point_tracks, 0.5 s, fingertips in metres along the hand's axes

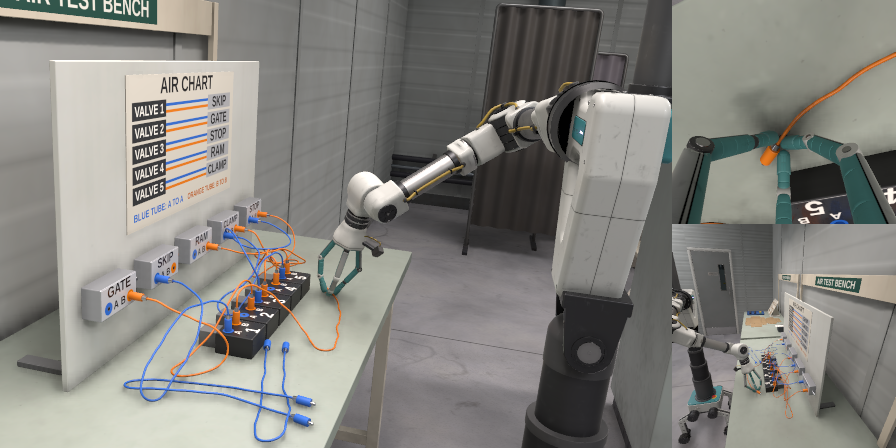R -16 171 1628, -31 85 43, -86 -6 -50, 7, tips 0 -14 200, 1 2 200, -13 7 200. Base. Camera 607, 7 -96 -26
0: (343.7, 251.1, 1.577)
1: (333.5, 290.5, 1.635)
2: (324.2, 290.4, 1.621)
3 thumb: (0.000, -0.014, 0.200)
4 index: (0.001, 0.002, 0.200)
5 middle: (-0.013, 0.007, 0.200)
base: (0.000, 0.000, 0.000)

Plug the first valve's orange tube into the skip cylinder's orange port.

0: (345.4, 228.4, 1.562)
1: (333.8, 268.8, 1.619)
2: (326.9, 268.6, 1.609)
3 thumb: (0.000, -0.004, 0.197)
4 index: (-0.008, -0.004, 0.195)
5 middle: (-0.001, 0.001, 0.196)
